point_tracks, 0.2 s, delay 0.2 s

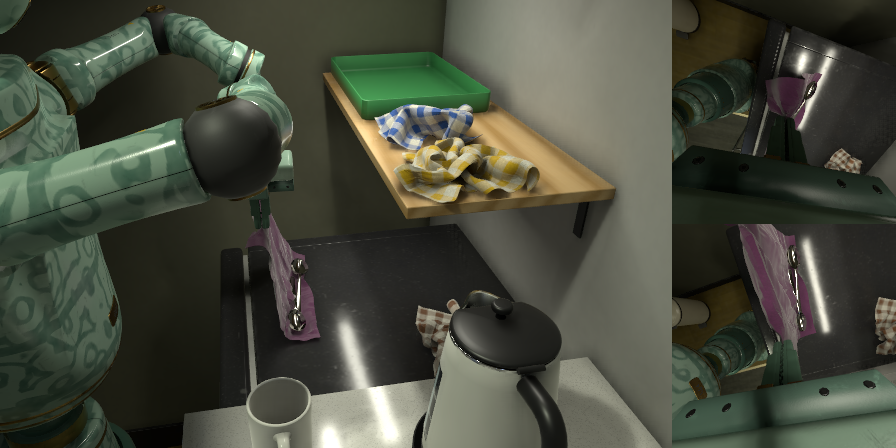R -122 -7 931, -1 75 66, 99 -6 8, 2. L -158 -86 1074, 3 87 49, 97 -14 20, 2. Base. Camera 679, -1 -87 -48
0: (254.4, 158.5, 0.851)
1: (254.2, 219.1, 0.930)
2: (267.4, 218.3, 0.931)
10: (245.5, 117.0, 1.015)
11: (257.8, 177.1, 1.076)
12: (246.3, 178.6, 1.072)
base: (0.000, 0.000, 0.000)

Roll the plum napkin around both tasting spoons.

0: (257.5, 145.5, 0.843)
1: (257.5, 207.8, 0.921)
2: (269.8, 207.0, 0.923)
10: (248.6, 105.4, 1.006)
11: (260.9, 166.7, 1.067)
12: (248.1, 168.2, 1.062)
